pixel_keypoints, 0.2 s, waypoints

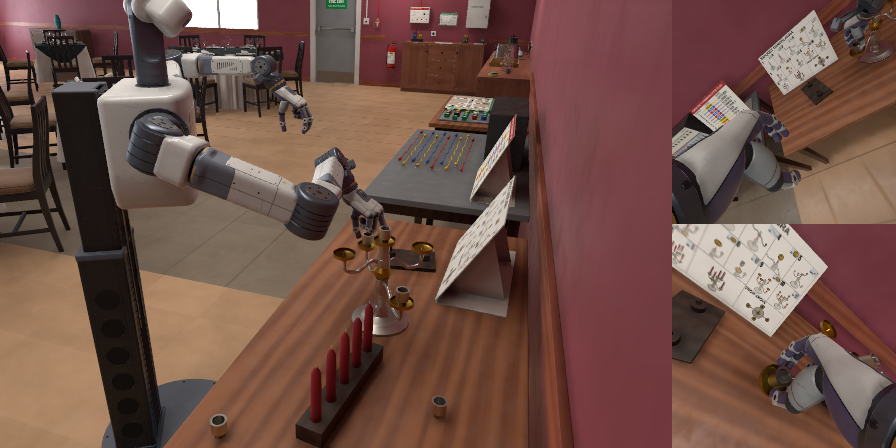R 88 32 1410, -1 92 40, 93 16 -33, 37, tips 14 21 124, 24 72 126, 7 73 125, -10 40 63, -21 39 58. L -140 -319 1714, -2 92 40, -97 -11 21, 55, tips 15 -12 125, 24 -82 125, 6 -82 126, -10 -40 66, -21 -39 59. Base. Camera 769, 2 -92 -40

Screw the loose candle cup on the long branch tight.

R533455500522515495540516504t500500500i500500500m500500500r500500502l500500502 L457302500446355500469358499t500500500r500500500l500500499 B500500500
